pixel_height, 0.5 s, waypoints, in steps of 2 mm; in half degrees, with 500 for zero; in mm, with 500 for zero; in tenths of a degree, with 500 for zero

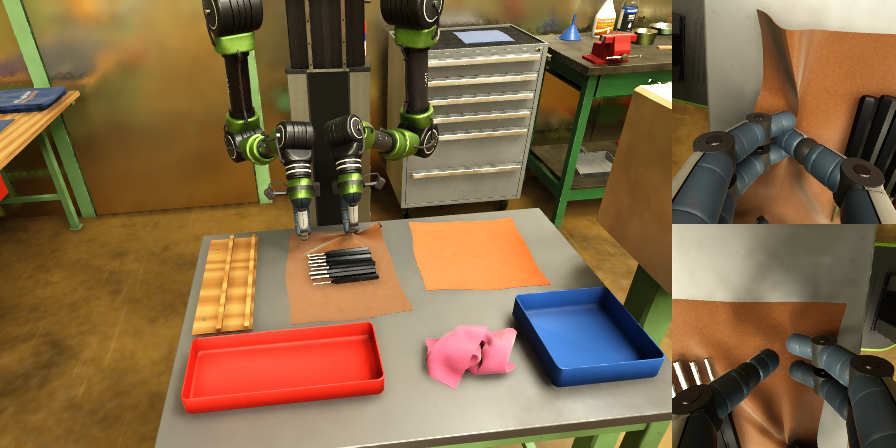R -106 680 1023, 0 100 1, -13 -1 99, 6, tips 0 -12 145, 12 10 147, -12 11 147. L 13 679 1037, 0 100 0, 13 0 -99, 0, tips 0 2 143, 12 0 146, -12 0 146. Base. Camera 1560, -2 54 84, 100 4 0

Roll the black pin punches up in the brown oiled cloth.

R304229439503500500541t500479500i500521500m500521501 L351226441t500478485i500519489m500518489 B500500500
